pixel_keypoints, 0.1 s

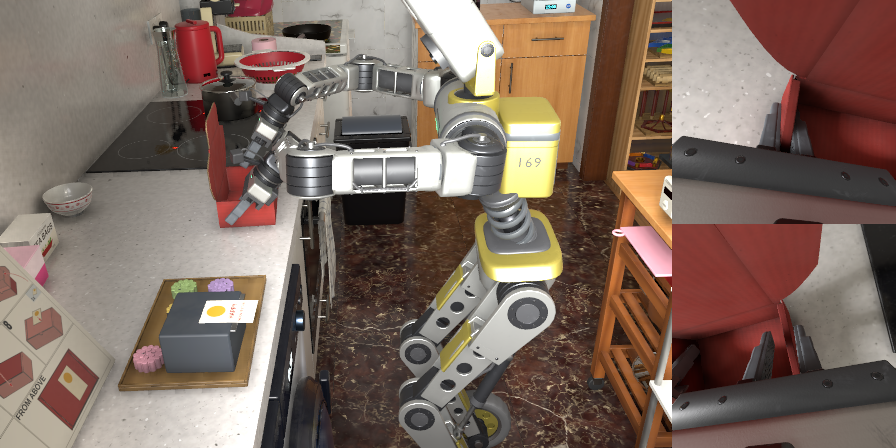R -220 -156 1591, -55 76 35, -1 -43 90, 26. L -233 -16 1452, -64 69 33, -5 -47 88, 9. Base. Camera 684, -5 -88 -47

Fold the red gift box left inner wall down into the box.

R435321488403383476412380487 L430440505397491500396498506 B500500500
